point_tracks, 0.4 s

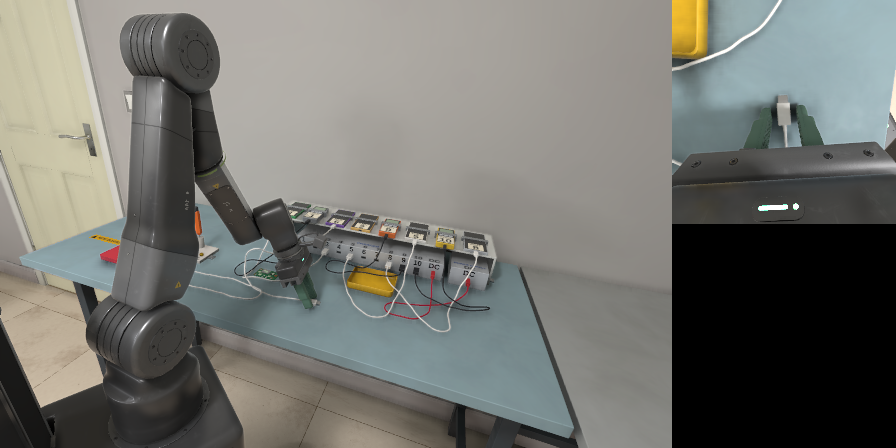R -65 185 798, 33 89 31, -18 38 -91, 31. Base. Camera 505, 5 -92 -40
0: (290.7, 255.9, 0.761)
1: (311.2, 291.6, 0.821)
2: (306.0, 303.7, 0.775)
base: (0.000, 0.000, 0.000)

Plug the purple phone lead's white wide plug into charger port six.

0: (290.8, 255.7, 0.761)
1: (309.8, 294.9, 0.808)
2: (307.7, 299.6, 0.789)
